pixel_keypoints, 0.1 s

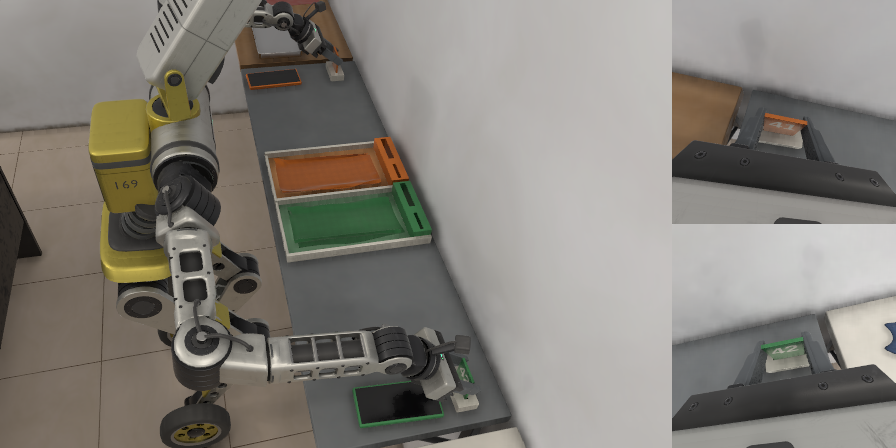R 234 269 1042, 71 34 62, 22 72 -65, 49. L -1 -505 1743, 71 35 61, 21 72 -66, 49. Base. Camera 1845, 6 -68 -73

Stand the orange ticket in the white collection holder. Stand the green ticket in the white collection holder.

R589701496623698493635742500 L469213498501253500496238496 B500500500
